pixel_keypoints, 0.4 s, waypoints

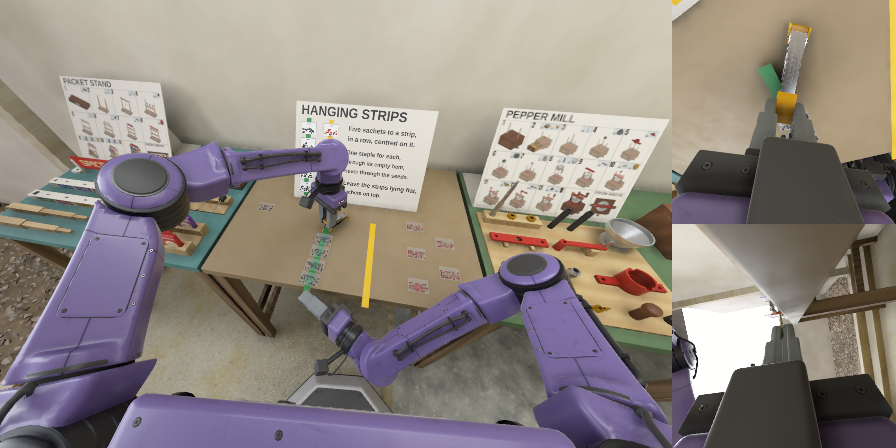R -75 184 557, -76 -49 42, 0 65 76, 1. L -24 -10 665, -5 68 73, 68 56 -47, 20. Base. Camera 1306, 0 -64 -76

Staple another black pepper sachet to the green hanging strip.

R506658500469607505470610495 L490453478491503489487497475 B500500500
